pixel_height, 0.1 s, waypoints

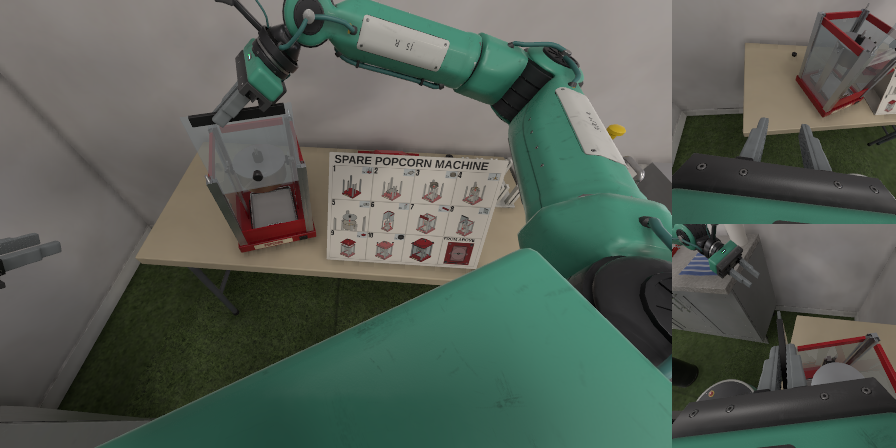R -195 259 416, -76 62 -20, -26 -1 97, 8. L -507 390 238, 26 58 78, 95 0 -32, 40. Base. Head -24 54. Camera 679, 0 81 59, 100 0 0

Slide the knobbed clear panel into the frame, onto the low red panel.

R226127395499501500492 L039243289500500500500 B500500500 E503500
